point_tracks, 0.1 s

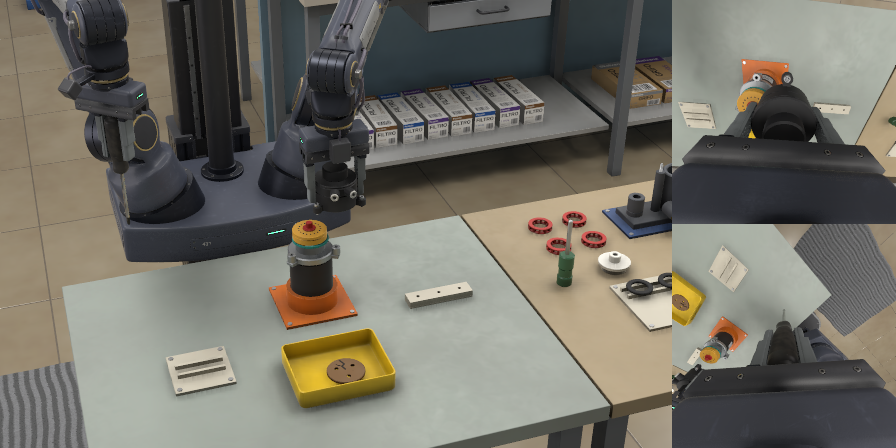R -356 -121 1789, 2 86 52, -91 -20 37, 29. L -1 -58 1893, 2 85 52, 96 -17 24, 75. Base. Camera 1146, -2 -85 -52
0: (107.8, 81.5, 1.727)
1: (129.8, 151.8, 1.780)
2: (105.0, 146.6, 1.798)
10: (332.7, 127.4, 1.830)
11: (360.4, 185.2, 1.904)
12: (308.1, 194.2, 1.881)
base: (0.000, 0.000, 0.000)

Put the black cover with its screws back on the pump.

0: (107.6, 81.5, 1.727)
1: (127.1, 151.3, 1.782)
2: (107.4, 147.1, 1.796)
10: (311.7, 137.3, 1.810)
11: (337.5, 196.0, 1.883)
12: (290.1, 204.0, 1.863)
